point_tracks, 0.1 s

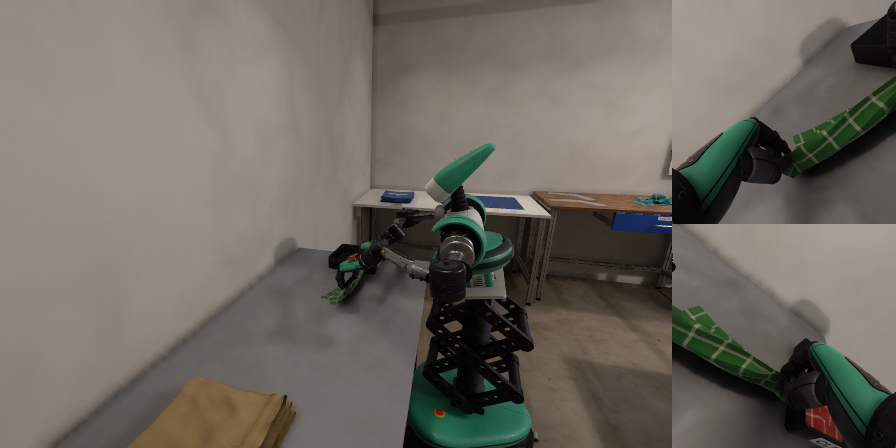R 130 187 1498, -15 93 35, -90 -28 34, 0, tips 14 48 120, 19 59 125, 4 57 124, -12 53 122, -28 55 109. L 41 239 1303, -16 92 36, 89 29 -35, 0, tips 18 -49 121, 20 -61 127, 4 -53 124, -13 -50 122, -27 -52 110. Base. Camera 681, -1 -96 -29
0: (368.6, 240.2, 1.456)
1: (365.7, 265.0, 1.494)
2: (361.6, 263.6, 1.501)
3: (0.014, 0.048, 0.120)
4: (0.019, 0.059, 0.125)
5: (0.004, 0.057, 0.124)
6: (-0.012, 0.053, 0.122)
7: (-0.028, 0.055, 0.109)
10: (350.9, 256.8, 1.261)
11: (347.7, 284.6, 1.300)
12: (343.1, 282.8, 1.307)
13: (0.018, -0.049, 0.121)
14: (0.020, -0.061, 0.127)
15: (0.004, -0.053, 0.124)
16: (-0.013, -0.050, 0.122)
17: (-0.027, -0.052, 0.110)
base: (0.000, 0.000, 0.000)

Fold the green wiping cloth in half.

0: (369.6, 241.7, 1.455)
1: (366.7, 266.5, 1.493)
2: (362.5, 265.1, 1.500)
3: (0.019, 0.069, 0.109)
4: (0.019, 0.040, 0.117)
5: (0.004, 0.051, 0.121)
10: (352.0, 259.3, 1.261)
11: (348.8, 287.1, 1.300)
12: (344.2, 285.3, 1.307)
13: (0.020, -0.070, 0.109)
14: (0.020, -0.038, 0.117)
15: (0.005, -0.047, 0.121)
